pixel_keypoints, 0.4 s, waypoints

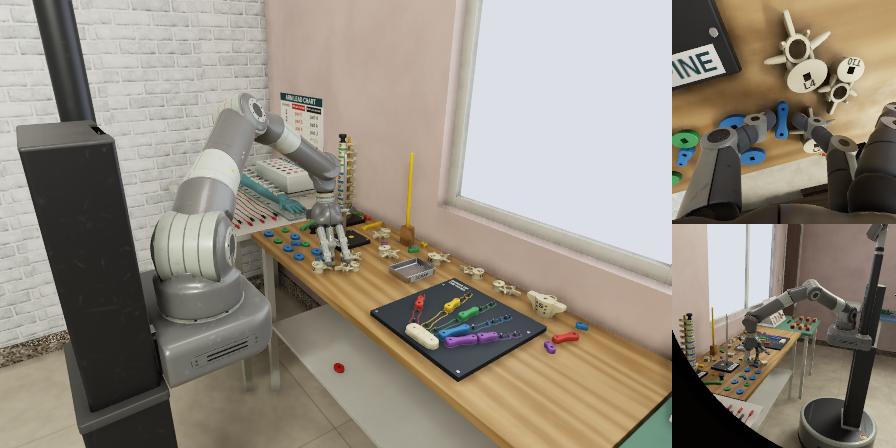R -28 94 1415, 3 96 26, 29 24 -93, 21, tips 0 -23 176, 30 125 157, 0 21 178, -30 125 157. Base. Camera 644, 0 -93 -37

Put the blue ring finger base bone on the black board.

R489491501490541495491545508t500509500i500500500m500491500r500500500
